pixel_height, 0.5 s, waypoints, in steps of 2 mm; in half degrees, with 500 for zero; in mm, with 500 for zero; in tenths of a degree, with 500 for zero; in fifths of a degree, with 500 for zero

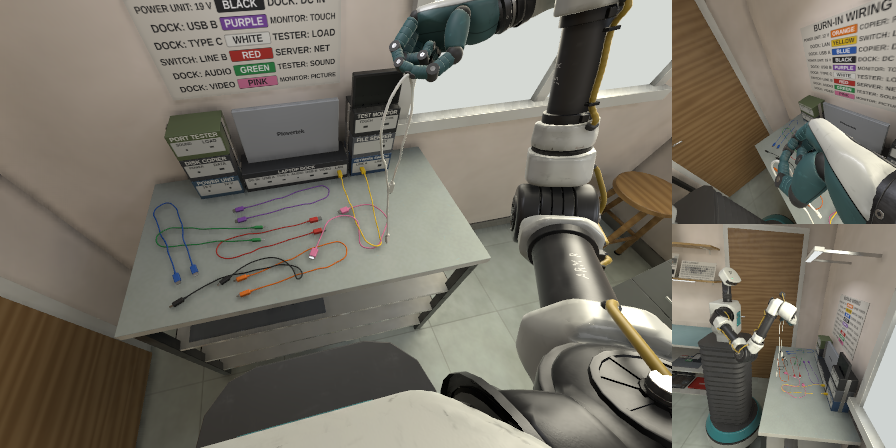R 97 173 383, -51 58 -64, -78 0 62, 0, tips 17 39 107, 20 48 107, 7 44 63, -10 43 56, -22 42 51. Base. Head -13 52. Camera 1490, 0 80 60, 100 0 0

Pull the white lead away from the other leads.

R405077659500500500501t504522484i505481483m500500500r500500500l500500500 B500500500 E500500
